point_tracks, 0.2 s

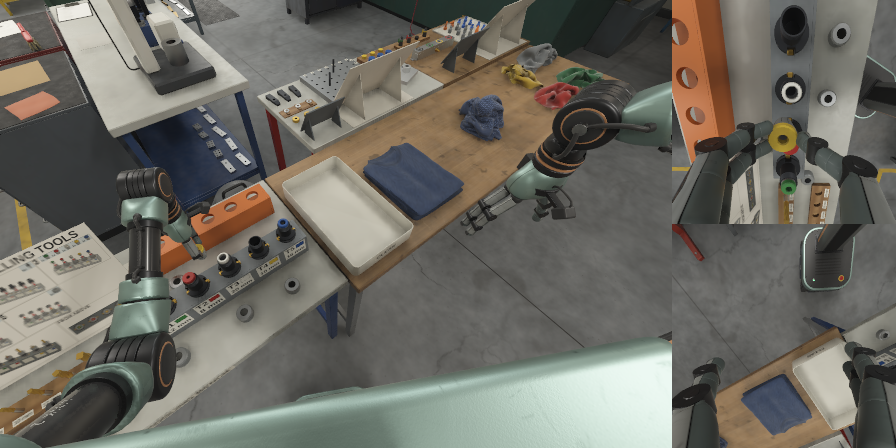R 335 -8 558, 0 57 82, -99 13 -9, 126, tips 0 -75 146, 12 74 147, -12 74 147. L -363 64 727, 0 57 82, 58 67 -47, 23, tips 0 21 145, 12 -20 146, -12 -19 147. Base. Camera 874, 0 -57 -82
0: (539.7, 176.5, 0.460)
1: (537.2, 214.6, 0.565)
2: (468.8, 223.8, 0.551)
3: (0.000, -0.075, 0.146)
4: (0.012, 0.074, 0.147)
5: (-0.012, 0.074, 0.147)
10: (173.2, 220.8, 0.628)
11: (197.8, 253.7, 0.717)
12: (192.1, 241.8, 0.737)
13: (0.000, 0.021, 0.145)
14: (0.012, -0.020, 0.146)
15: (-0.012, -0.019, 0.147)
base: (0.000, 0.000, 0.000)

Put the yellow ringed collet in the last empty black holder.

0: (539.3, 176.7, 0.458)
1: (537.2, 214.7, 0.563)
2: (468.4, 224.2, 0.550)
10: (171.6, 221.5, 0.627)
11: (196.0, 251.9, 0.719)
12: (192.2, 244.1, 0.732)
13: (0.000, 0.010, 0.141)
14: (0.012, -0.011, 0.143)
15: (-0.012, -0.009, 0.144)
base: (0.002, -0.006, -0.046)
